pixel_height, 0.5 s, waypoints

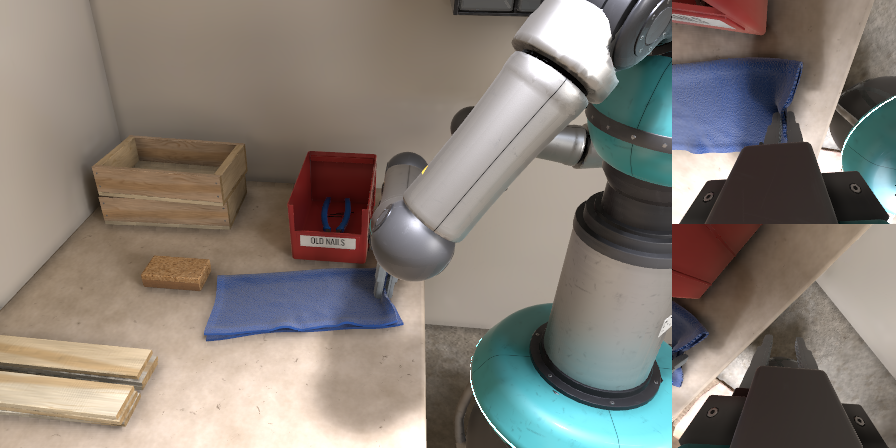R 205 595 917, -9 99 14, 83 0 56, 33. L 80 626 770, -12 99 0, 99 12 11, 7. Camera 647, 0 54 84, 100 0 0

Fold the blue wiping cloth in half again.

R442229052 L375251106501500479499
